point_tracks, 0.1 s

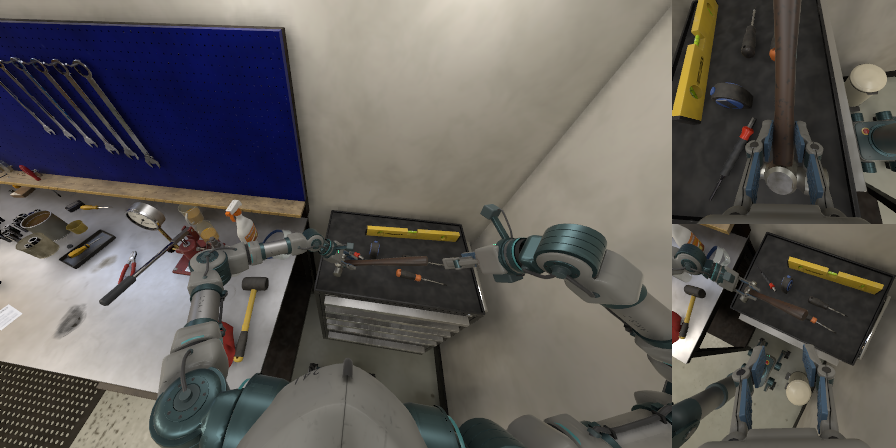R 299 89 545, -24 22 95, 94 -19 28, 48. L 66 157 909, 68 46 57, -20 86 -46, 27. Base. Head 8 50. Camera 942, 0 -63 -77
0: (505.2, 255.7, 0.431)
1: (446.7, 262.9, 0.535)
2: (468.5, 256.3, 0.554)
10: (330.8, 250.0, 0.841)
11: (350.3, 267.2, 0.898)
12: (352.3, 256.3, 0.920)
base: (0.000, 0.000, 0.000)
head: (0.148, 0.879)

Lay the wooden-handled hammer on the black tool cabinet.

0: (505.4, 256.0, 0.431)
1: (446.8, 263.2, 0.535)
2: (468.6, 256.5, 0.554)
10: (333.1, 250.5, 0.838)
11: (349.6, 265.0, 0.912)
12: (350.7, 260.4, 0.921)
